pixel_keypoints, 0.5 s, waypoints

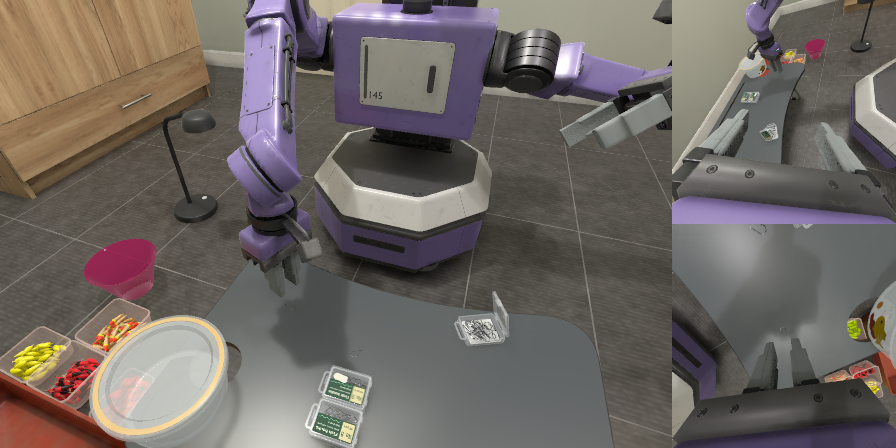R -83 92 590, 2 77 63, -66 49 -57, 22. L 343 -121 497, -82 50 28, 19 -24 95, 94. Camera 775, -2 -77 -64

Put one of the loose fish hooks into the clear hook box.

R446540549463606542445628544 L844286500
